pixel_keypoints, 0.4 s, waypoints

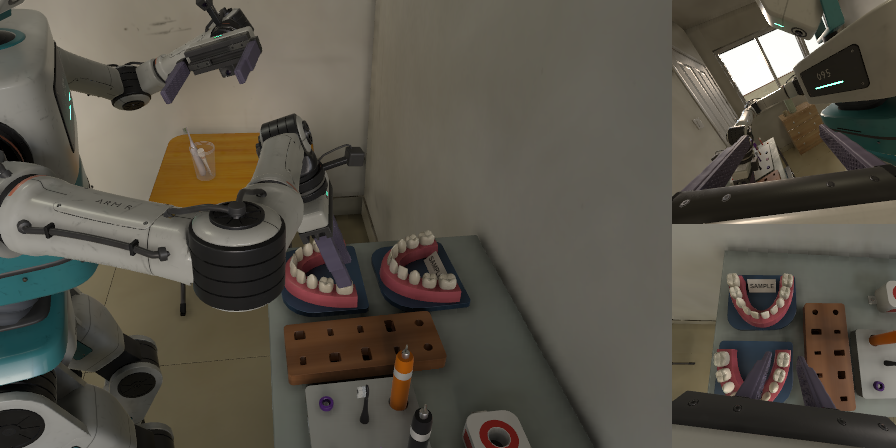R 12 75 906, 32 75 57, 0 60 -80, 46. L -225 -237 909, -6 65 -76, -95 19 24, 128. Base. Camera 690, 2 -80 -60

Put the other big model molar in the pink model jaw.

R463437435491508442490547438 L384248500
